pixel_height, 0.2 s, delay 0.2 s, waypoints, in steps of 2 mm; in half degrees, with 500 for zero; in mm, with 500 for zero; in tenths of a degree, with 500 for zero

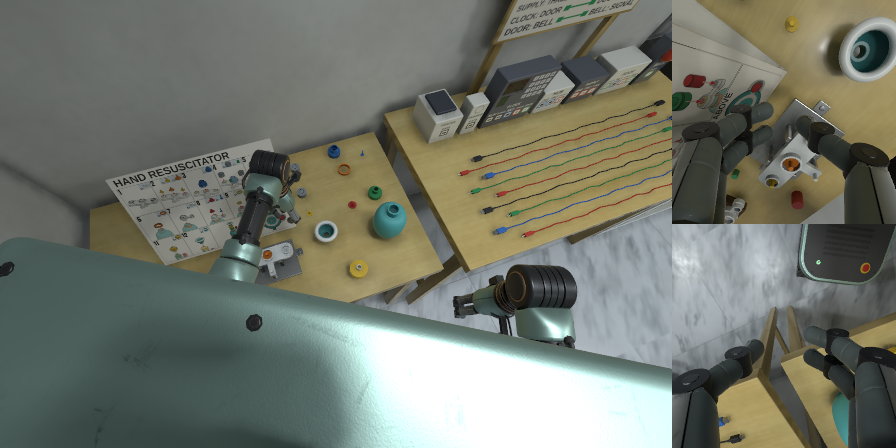R 313 688 100, 0 100 0, -100 0 4, 35, tips 0 -27 146, 12 25 146, -12 25 146. L -147 757 373, -3 100 1, 79 3 -62, 19, tips 0 19 145, 12 -17 147, -12 -17 146. Base. Camera 1605, 0 91 42, 100 0 0

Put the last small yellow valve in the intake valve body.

R473309459500501499501t500500500i500501500m500501500 L291203430499536499499t500500500i500500500m500501499 B500500500
